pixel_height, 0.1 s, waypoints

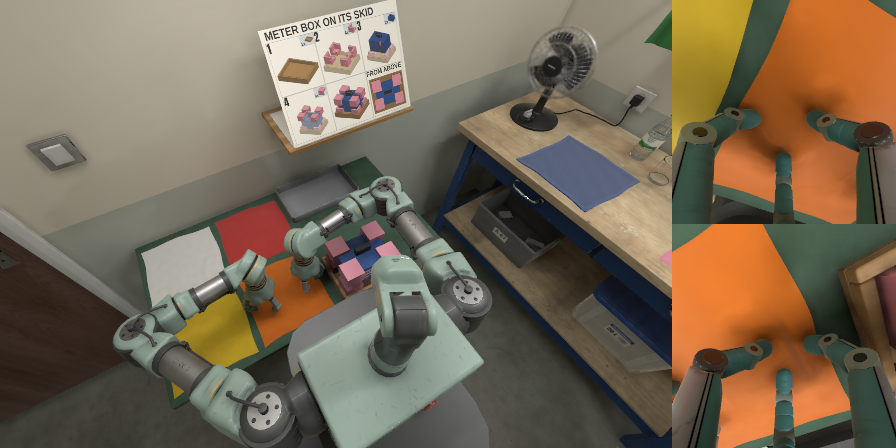R -98 976 477, 0 100 1, 86 0 -50, 34, tips 0 -22 147, 26 16 148, -20 12 147. L -230 977 399, -1 100 0, 1 0 100, 52, tips 0 34 147, 30 -17 147, -29 -17 146. Base. Camera 993, 0 81 59, 100 0 0

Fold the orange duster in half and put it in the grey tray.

R306280013499500499481t500505498i491494496m506496497 L264302013501499499501t500500500i500501500m500498500 B500500500
